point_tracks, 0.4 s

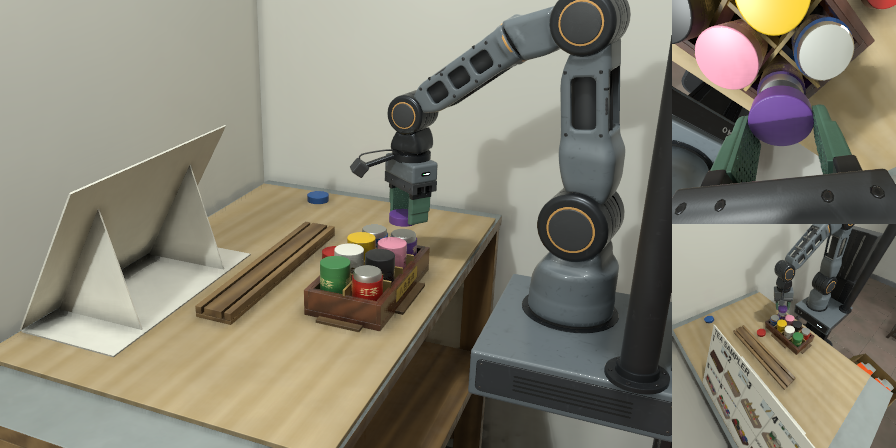R 135 -23 1408, -1 93 37, -47 -33 82, 51. Base. Camera 1444, 0 -93 -38
0: (410.6, 148.1, 1.364)
1: (418.5, 216.7, 1.379)
2: (397.7, 204.8, 1.437)
base: (0.000, 0.000, 0.000)

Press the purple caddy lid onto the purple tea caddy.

0: (411.3, 156.8, 1.371)
1: (417.6, 224.0, 1.390)
2: (400.0, 213.7, 1.439)
